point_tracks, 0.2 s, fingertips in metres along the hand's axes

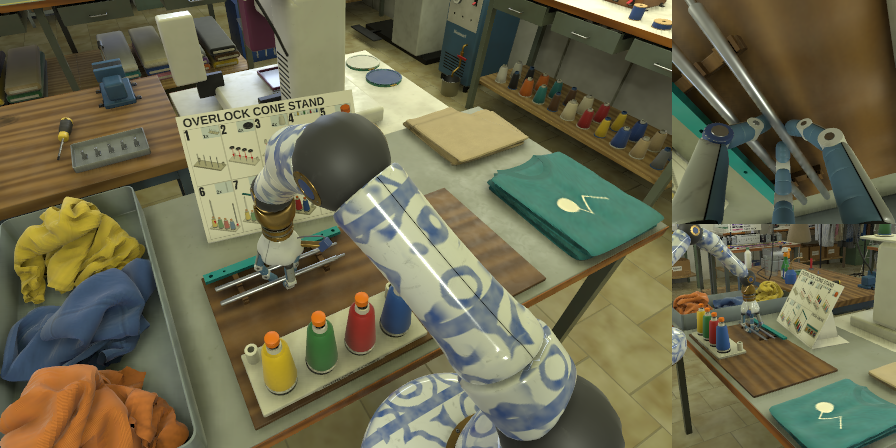R -111 117 887, 0 69 72, -53 61 -59, 23, tips 0 -24 147, 9 5 147, -21 11 147. Base. Camera 732, -1 -72 -70
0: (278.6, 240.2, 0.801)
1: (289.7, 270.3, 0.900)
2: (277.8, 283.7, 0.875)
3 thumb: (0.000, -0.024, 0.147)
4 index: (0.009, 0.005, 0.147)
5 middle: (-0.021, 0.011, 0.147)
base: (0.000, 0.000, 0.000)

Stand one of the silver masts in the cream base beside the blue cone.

0: (278.1, 235.3, 0.790)
1: (288.0, 268.2, 0.885)
2: (280.1, 277.1, 0.869)
3 thumb: (0.000, -0.022, 0.146)
4 index: (-0.003, -0.002, 0.139)
5 middle: (-0.020, 0.011, 0.146)
